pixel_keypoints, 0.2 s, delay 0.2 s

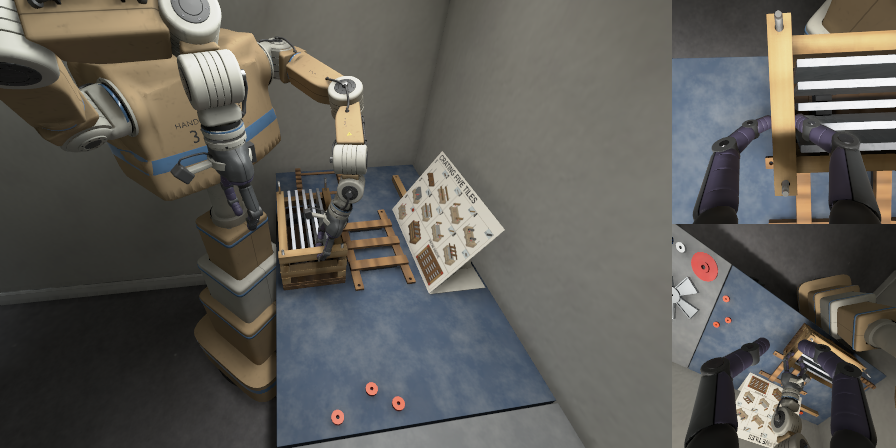R -167 -14 561, -2 74 68, -65 -52 55, 33, tips 0 -25 146, 0 24 146. L -49 77 902, -37 73 58, -17 -67 73, 20, tips 0 18 146, 0 -19 146. Base. Camera 821, 2 -74 -68

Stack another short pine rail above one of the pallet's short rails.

R394400500414497503402477497t500499500i500500500 L497494502482534496483543507t500499499i500501500 B500500500
